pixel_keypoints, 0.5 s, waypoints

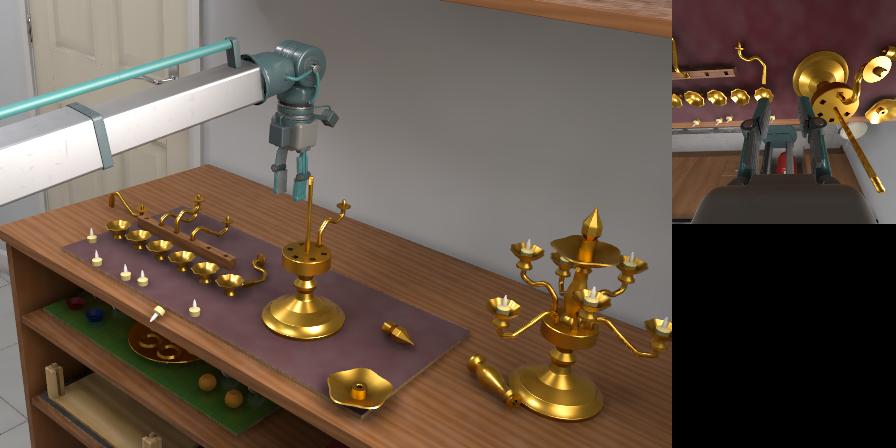R -84 -64 1360, -9 91 40, 77 32 -56, 34. Base. Camera 721, 7 -91 -41

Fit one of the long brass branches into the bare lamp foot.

R390381606375462597394473599 B500500500
